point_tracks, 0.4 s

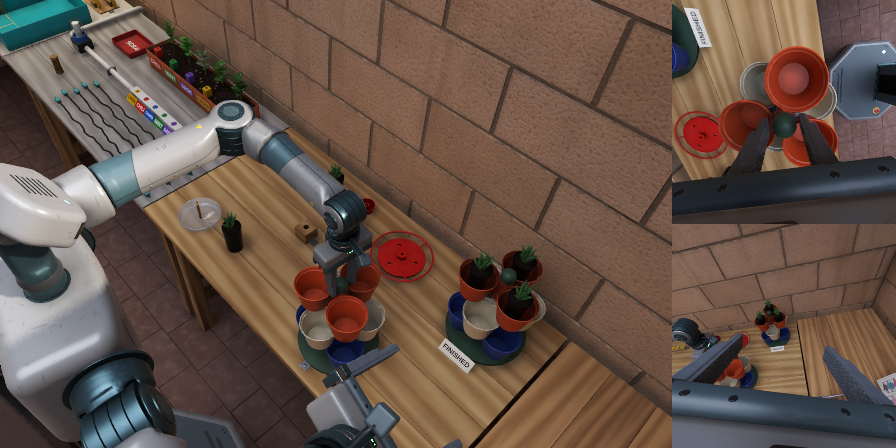R 106 226 707, 56 -8 82, 53 80 -29, 128. L 13 142 1297, -2 64 77, -80 45 -40, 47. Base. Camera 1340, 2 -65 -76
0: (369.9, 435.7, 0.608)
1: (385.2, 349.0, 0.729)
2: (451.6, 451.5, 0.686)
10: (341.7, 252.7, 1.205)
11: (328.9, 290.6, 1.283)
12: (351.5, 276.4, 1.310)
base: (0.000, 0.000, 0.000)

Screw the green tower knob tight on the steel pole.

0: (369.9, 435.6, 0.608)
1: (385.3, 348.8, 0.728)
2: (451.7, 451.4, 0.685)
10: (342.1, 252.3, 1.203)
11: (341.6, 295.4, 1.273)
12: (339.4, 271.6, 1.316)
